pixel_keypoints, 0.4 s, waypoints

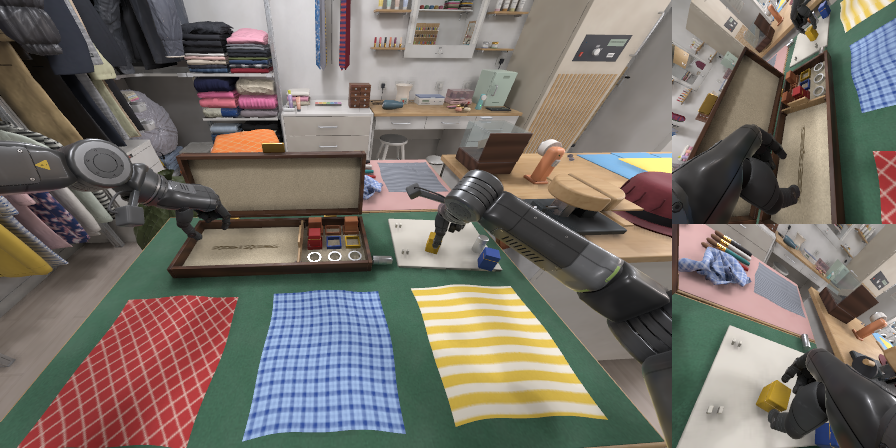R 272 34 604, -1 77 64, 41 -58 70, 27, tips 15 18 124, 15 76 126, 6 44 74, -10 40 66, -21 39 60. L -286 14 513, -11 66 74, -79 39 -47, 26, tips 15 -19 124, 15 -75 125, 6 -43 74, -10 -40 66, -21 -39 59. Base. Head -3 30. Camera 1269, 1 -77 -64

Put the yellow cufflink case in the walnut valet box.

R613464505597526509599512500t500500500i500499500m500500500l499500500 L357447500366513503384503497t500500500i500500500m500500500r500499500l500500500 B500501500
